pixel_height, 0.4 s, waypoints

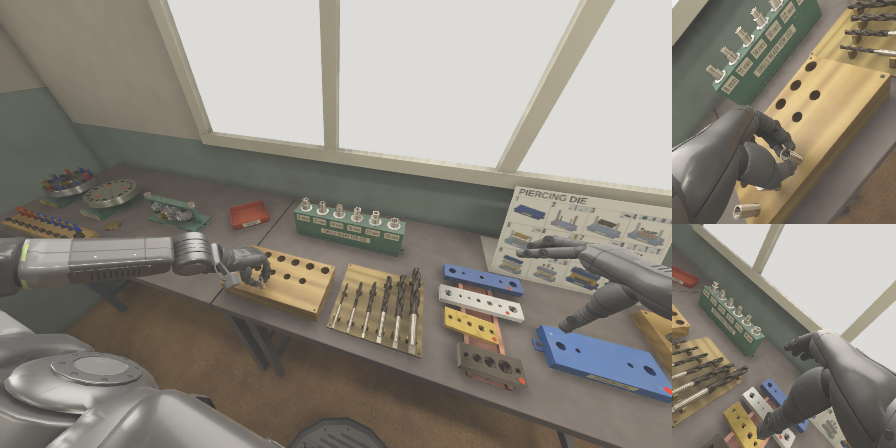R 337 312 207, -18 93 33, -14 -36 92, 96, tips 15 -12 123, 21 106 124, 4 106 125, -13 107 122, -28 104 102. L -220 542 380, 0 100 0, -62 0 -79, 8, tips 16 -35 124, 24 -59 125, 6 -59 125, -10 -40 62, -21 -40 56. Base. Head 21 41. Camera 626, 0 65 76, 100 0 0

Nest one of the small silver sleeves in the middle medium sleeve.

R545285315500500500500 L259278085500500500492t500490497i499507498m500506498r500499495l500500497 B500500500 E500500
